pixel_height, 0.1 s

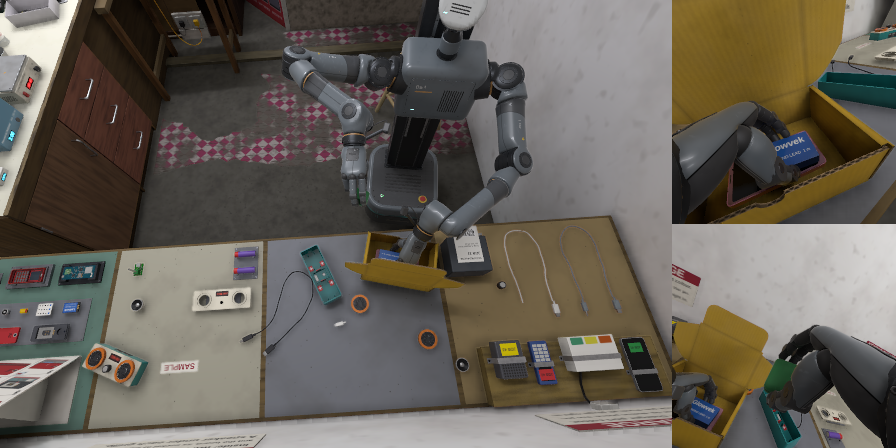R 48 808 404, 12 84 -53, -19 -50 -84, 52, tips 17 13 124, 27 81 125, 6 81 124, -14 43 56. L 160 1062 288, -43 90 3, 20 7 98, 45, tips 17 -16 123, 26 -77 125, 6 -77 125, -14 -43 56. Base. Camera 1097, -3 93 37, 100 3 0

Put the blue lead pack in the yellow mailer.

R361194290500500500485t501517498i499491499m500492499r500500500 L391257035500500500485t501497499i500503499m500502499r500500500 B500500500
